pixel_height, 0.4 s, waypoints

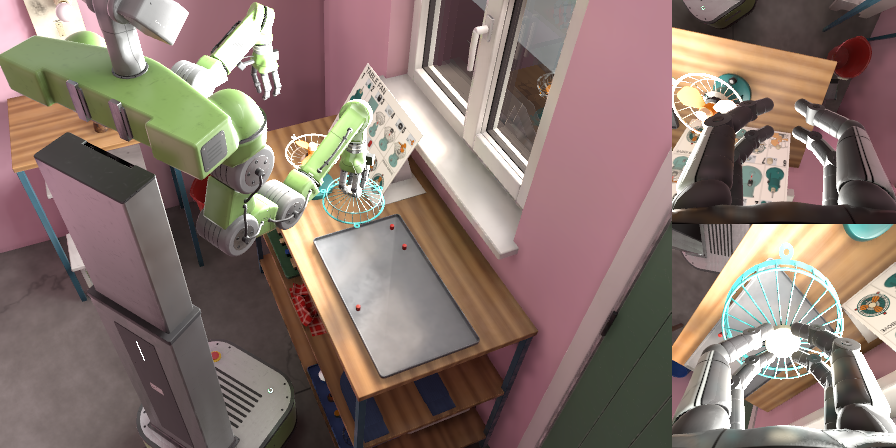R 51 1235 1277, 0 100 0, 36 0 93, 18, tips 19 -19 145, 18 15 146, -18 16 146, -18 -19 146. L -222 1186 1672, 0 100 0, -51 0 86, 23, tips 18 19 146, 18 -20 147, -18 -20 146, -18 19 146. Base. Camera 1486, 0 74 68, 100 0 0

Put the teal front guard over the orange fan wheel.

R336158269501427500486t500508497i500485494m500488496r500517494 L266090299500500500500t500499500i500499500m500500500 B500500500
